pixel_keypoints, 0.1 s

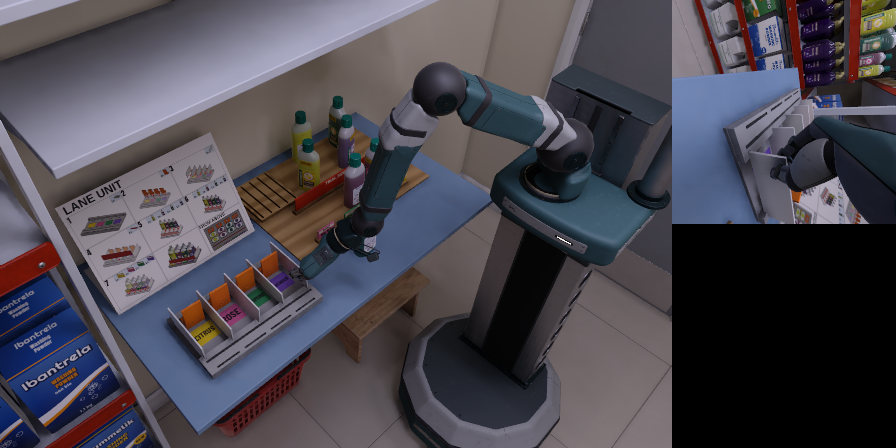R -86 118 1395, -44 24 86, -67 56 -50, 0, tips 16 41 123, 21 54 125, 5 53 125. Base. Camera 2022, 1 -69 -72

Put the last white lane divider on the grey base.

R485558503468566503463573503t505537478i498472484m500485491 B500500500
